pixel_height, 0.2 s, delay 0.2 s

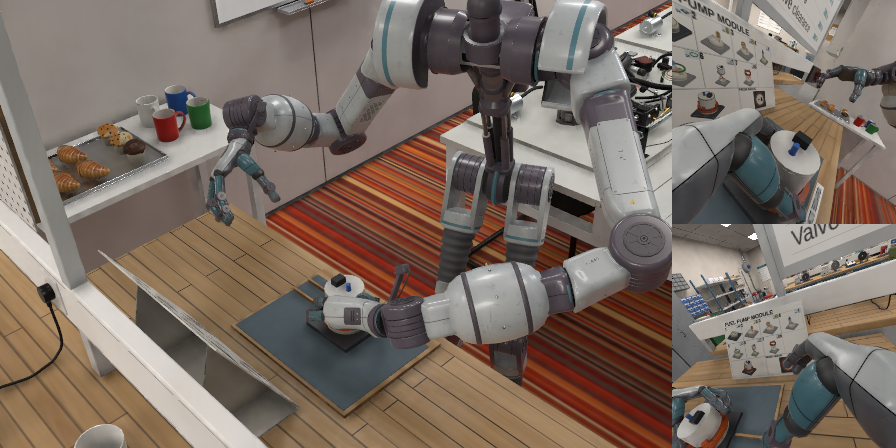R -268 968 1499, 46 65 -61, -80 0 -60, 103, tips 21 -4 153, 30 120 154, 6 119 154. L -58 1100 1285, -2 59 81, 100 1 1, 102, tips 22 2 154, 30 -121 156, 6 -120 155. Camera 1175, -4 57 82, 100 7 0

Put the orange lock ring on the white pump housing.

R249204206500500500501t500500499i500500500m500500500 L344304076501553499485t501475502i498517502m501509500
